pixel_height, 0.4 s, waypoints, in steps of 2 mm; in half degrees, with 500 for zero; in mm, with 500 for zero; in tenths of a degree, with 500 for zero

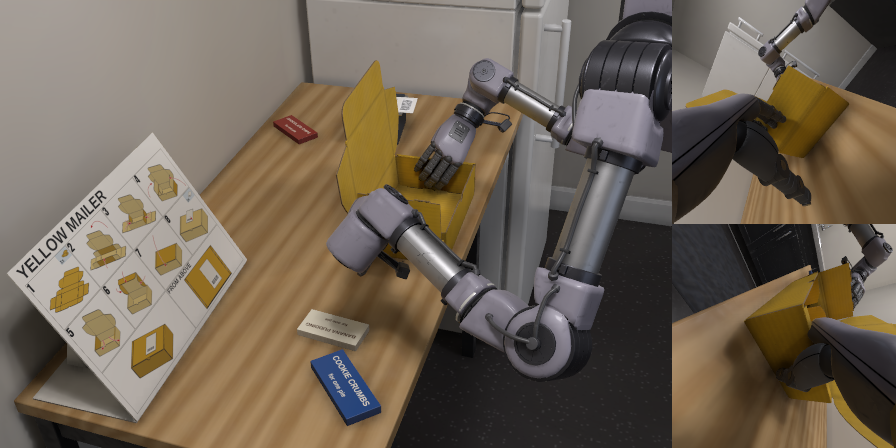R 146 938 1502, -52 84 11, -25 -3 -97, 4, tips 14 46 123, 22 66 123, 5 64 127, -12 64 121, -32 64 109. L 12 863 1187, -15 85 50, -44 40 -80, 96, tips 15 12 123, 26 -104 125, 5 -105 125, -16 -105 122, -39 -98 105. Base. Camera 1809, -4 57 82, 100 7 0

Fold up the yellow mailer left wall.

R434183431500500502496t505529484i500496499m500485494r500498499l500499500 L384229472500500500475t500484502i498518501m500516500r502516500l501509504 B500500500
